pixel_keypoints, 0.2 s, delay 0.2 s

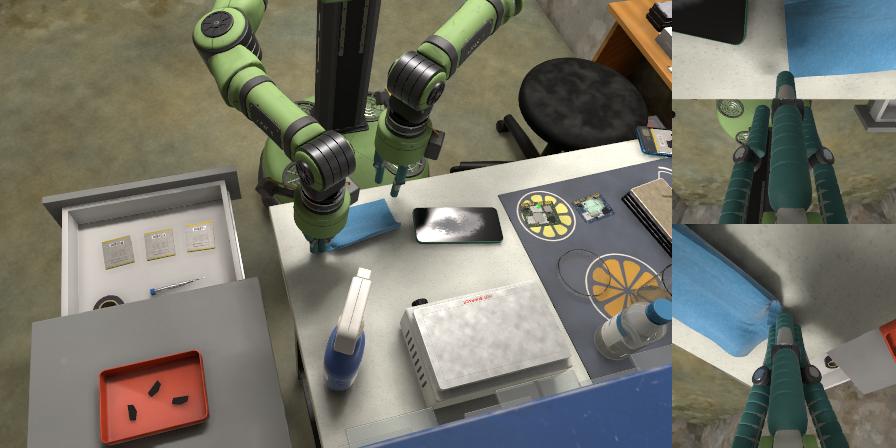R -30 35 880, -7 52 85, 15 85 -50, 3. L 97 -76 912, -6 53 85, -73 55 -40, 30. Camera 1051, 5 -51 -86

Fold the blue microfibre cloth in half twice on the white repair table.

R445471497447522497445536499 L563352502535442479549429485
